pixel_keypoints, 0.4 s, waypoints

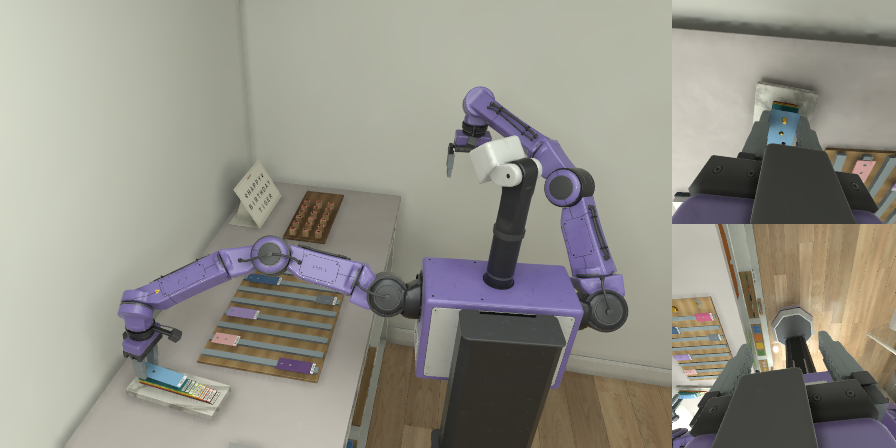R 378 -147 1601, -1 84 54, 100 6 -7, 94. L -485 367 1430, -8 83 55, 32 -50 80, 39. Base. Camera 1998, 1 -84 -54

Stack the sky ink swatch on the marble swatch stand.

R636364500610421500650424500 L304664505318704501306726506 B500500500
